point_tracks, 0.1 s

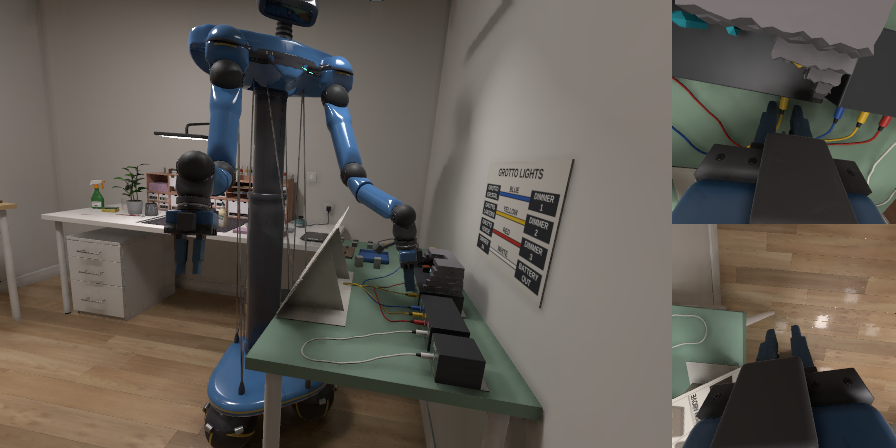R -314 95 647, -1 99 -13, -99 -3 -13, 22. L 234 195 959, 12 98 16, -14 18 -97, 22. Base. Camera 422, 8 -98 -20
0: (192.0, 212.2, 0.662)
1: (198.3, 267.6, 0.650)
2: (177.7, 267.5, 0.644)
10: (405.4, 247.9, 0.939)
11: (409.3, 287.0, 0.938)
12: (408.0, 281.9, 0.979)
base: (0.000, 0.000, 0.000)

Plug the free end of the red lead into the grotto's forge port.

0: (191.8, 212.0, 0.662)
1: (198.1, 267.4, 0.650)
2: (177.6, 267.3, 0.644)
10: (404.0, 234.4, 0.943)
11: (407.8, 273.3, 0.943)
12: (406.1, 268.7, 0.985)
base: (0.000, 0.000, 0.001)
